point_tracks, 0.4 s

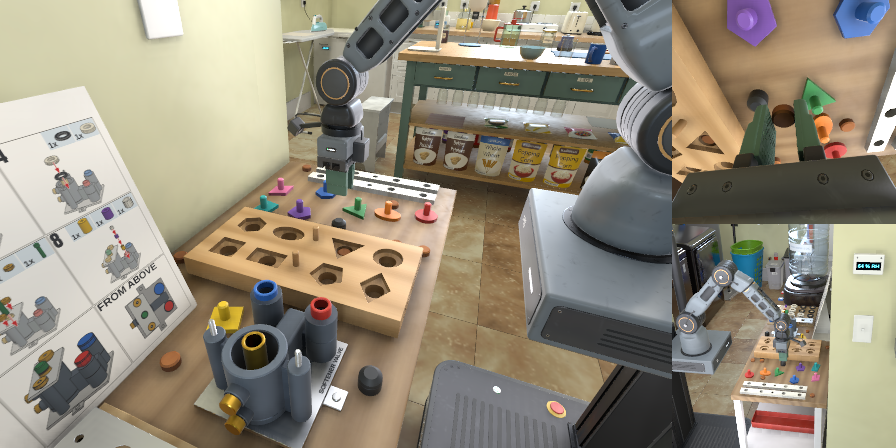R 8 -75 677, -1 84 54, 37 -50 78, 22. Base. Camera 380, 2 -84 -54
0: (340.8, 120.6, 0.612)
1: (335.3, 188.3, 0.661)
2: (343.2, 179.0, 0.694)
base: (0.000, 0.000, 0.000)

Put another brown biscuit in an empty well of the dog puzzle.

0: (303.7, 131.0, 0.550)
1: (300.7, 204.7, 0.599)
2: (310.9, 194.1, 0.631)
base: (0.000, 0.000, -0.001)
